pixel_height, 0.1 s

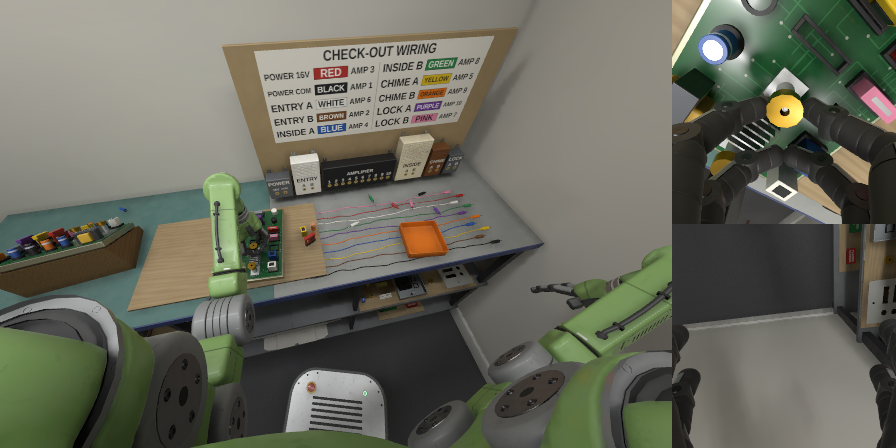R 565 583 162, 0 100 0, -12 0 99, 126, tips 18 -74 147, 18 74 147, -18 74 147, -18 -74 147. L -265 633 395, 6 100 -6, 67 0 74, 21, tips 19 19 147, 18 -18 147, -18 -6 142, -18 7 143. Base. Camera 709, 0 79 62, 100 0 0

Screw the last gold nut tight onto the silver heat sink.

R562316126m500500500 L256246077500477499502t500501500i500498500m500498500r500502500 B500500500
